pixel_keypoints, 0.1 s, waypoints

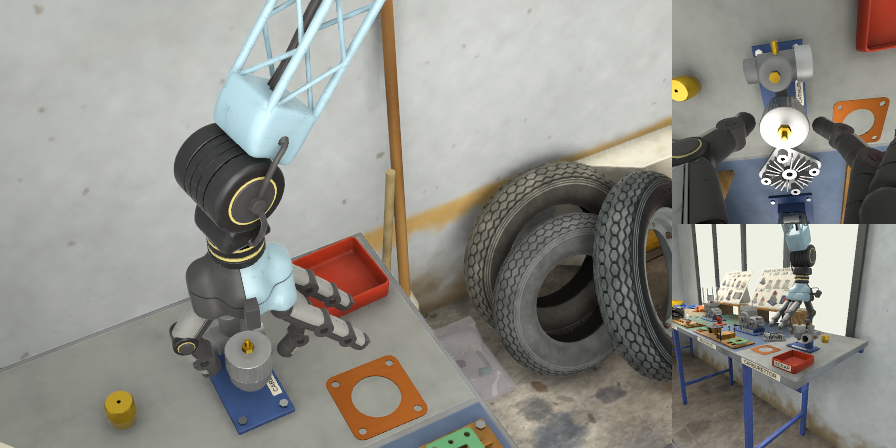R -102 148 1178, 0 70 72, 96 -21 20, 67, tips 0 -46 176, 30 125 157, 0 44 178, -30 125 157. Camera 1045, -1 -69 -72

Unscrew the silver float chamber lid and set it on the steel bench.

R404586501385671518438704483t500509500i500499500m500491500r500499500
